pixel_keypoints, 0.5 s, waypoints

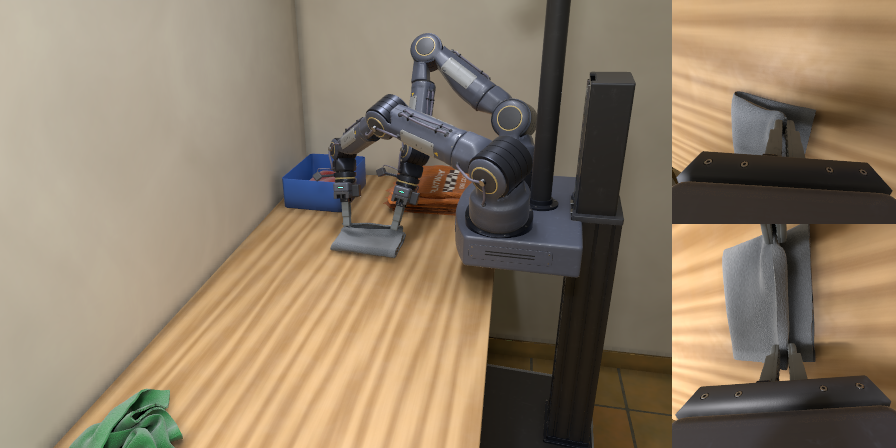R 178 6 1801, -25 96 14, 29 -6 96, 11. L 34 -6 1845, 5 100 6, 28 -7 96, 5. Base. Camera 809, -5 -91 -41

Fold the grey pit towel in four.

R568445501557502503559502498 L509438501511496499510496503 B500500500
